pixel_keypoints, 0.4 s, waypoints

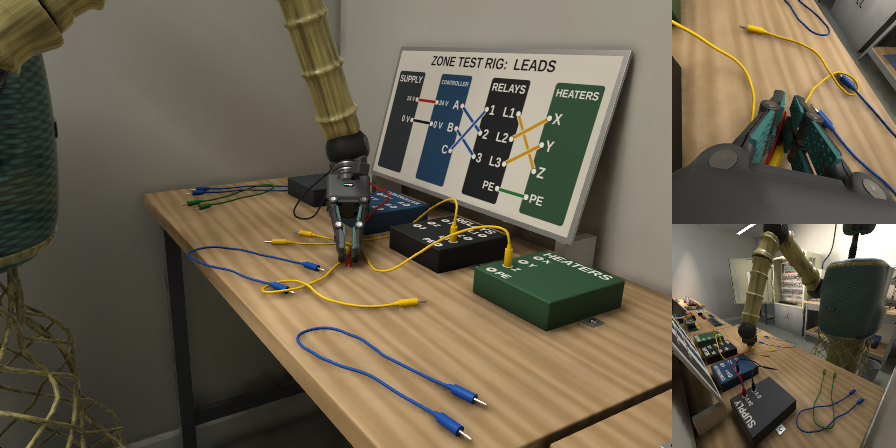R 23 42 1021, 0 84 -55, -100 -1 -1, 10. Base. Camera 1230, 0 -95 -30

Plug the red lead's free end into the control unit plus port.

R511406479519488480507487480 B500500500
